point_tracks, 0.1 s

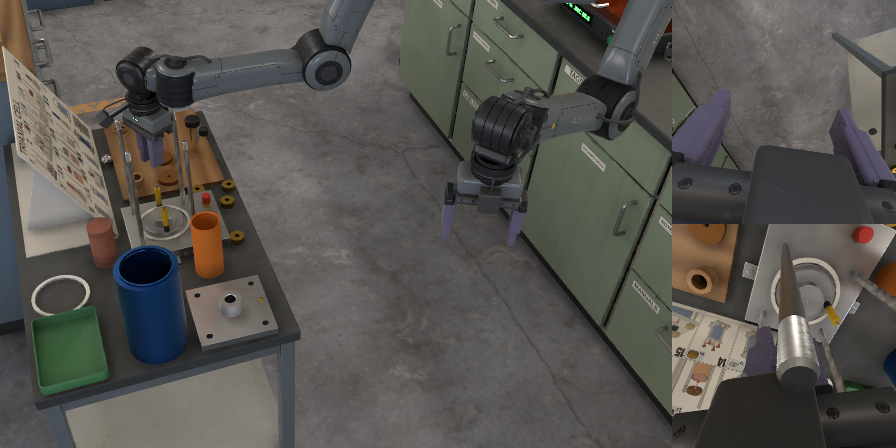R -381 -138 1636, -4 74 67, 78 45 -44, 20. L 229 12 1270, -4 74 67, -99 -10 6, 94. Base. Camera 1191, 4 -74 -67
0: (144.2, 107.8, 1.555)
1: (144.6, 152.5, 1.644)
2: (157.6, 160.3, 1.627)
10: (490.3, 172.3, 1.189)
11: (442.1, 227.0, 1.273)
12: (513.2, 234.5, 1.267)
base: (0.000, 0.000, 0.000)

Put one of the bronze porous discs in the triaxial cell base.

0: (141.2, 88.2, 1.538)
1: (140.3, 133.8, 1.628)
2: (156.4, 142.8, 1.608)
